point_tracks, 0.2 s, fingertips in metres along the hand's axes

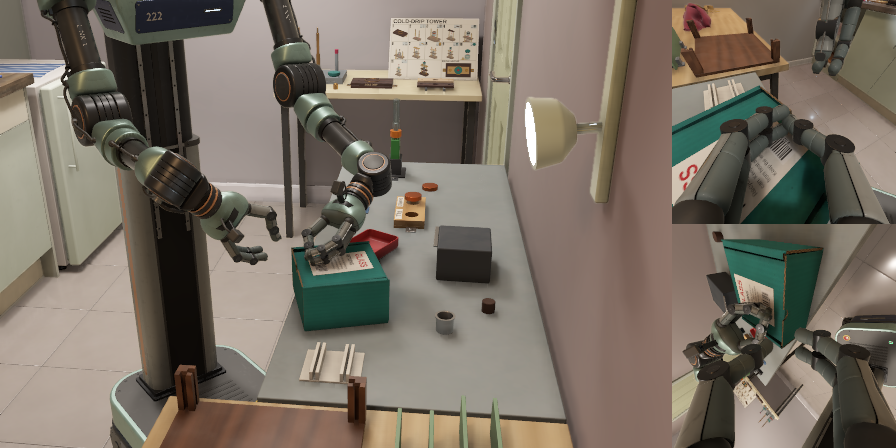R -128 36 1359, 58 47 67, -68 73 8, 24, tips 0 -21 145, 12 20 146, -12 20 146. L -43 58 1407, -52 68 -51, -82 -22 53, 0, tips 0 6 144, 12 -2 146, -12 -2 146. Base. Camera 1521, -1 -92 -40
0: (220.1, 211.4, 1.279)
1: (273.0, 233.9, 1.357)
2: (256.9, 251.3, 1.361)
3 thumb: (0.000, -0.021, 0.145)
4 index: (0.012, 0.020, 0.146)
5 middle: (-0.012, 0.020, 0.146)
10: (345.1, 210.9, 1.469)
11: (308.3, 252.5, 1.413)
12: (316.7, 255.1, 1.402)
13 thumb: (0.000, 0.006, 0.144)
14 index: (0.012, -0.002, 0.146)
15 middle: (-0.012, -0.002, 0.146)
base: (0.000, 0.000, 0.000)

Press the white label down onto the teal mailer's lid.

0: (220.1, 211.6, 1.279)
1: (273.0, 234.1, 1.357)
2: (256.9, 251.4, 1.361)
10: (345.3, 212.0, 1.471)
11: (308.6, 253.7, 1.415)
12: (317.1, 256.4, 1.404)
